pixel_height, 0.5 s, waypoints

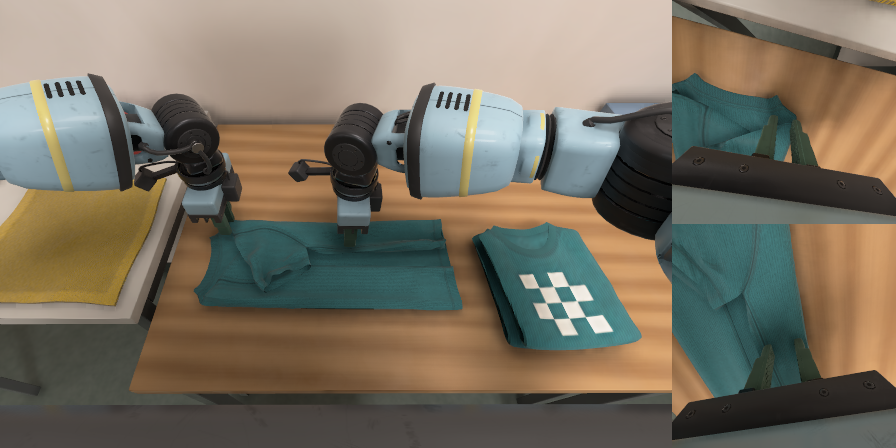R 25 486 336, -1 100 0, 0 0 100, 29. L -202 485 356, -1 100 0, 0 0 100, 19. Base. Head 0 54. Camera 513, 0 81 59, 100 0 0

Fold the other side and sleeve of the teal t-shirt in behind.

R380232049500500500545 L223226050500500500552 B500500500 E500500
